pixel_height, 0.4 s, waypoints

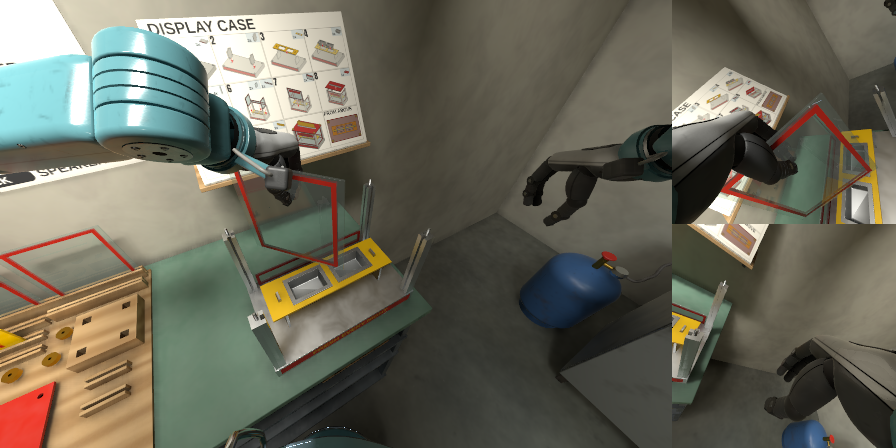R 361 277 319, 0 100 0, 0 0 100, 36, tips 15 21 124, 21 72 125, 4 72 126. L -76 237 307, 4 99 15, -28 16 -95, 0, tips 15 -38 124, 22 -52 125, 4 -53 124. Base. Head 0 45. Camera 647, 0 70 71, 100 0 0

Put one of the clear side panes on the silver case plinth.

R541207371500500500500t500500500i500499500m500500500 L364145455501545500500t501484494i498509496m500505498 B500500500 E501500
